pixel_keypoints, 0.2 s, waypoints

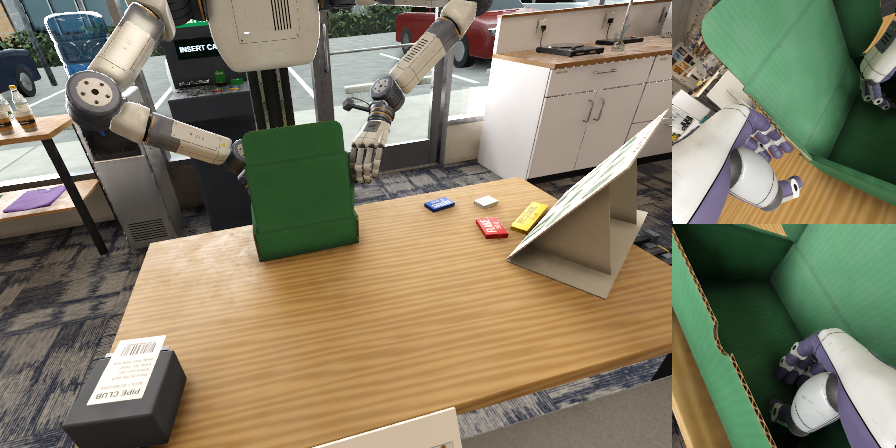R -139 19 961, 9 85 52, 74 29 -60, 24, tips 12 27 123, 21 64 125, 4 66 125, -12 69 121, -27 71 109. L 64 -118 892, -4 95 32, 44 -27 86, 28, tips 15 -25 124, 21 -68 125, 4 -69 125, -12 -70 122, -28 -71 109. Base. Camera 528, -7 -85 -53

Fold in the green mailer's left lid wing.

R440456506443513502452519507t503502500i500502500m500501500r500501500l500500500 L515356503516427507511432496t500500500i501498500m500500501l500500500 B500500500
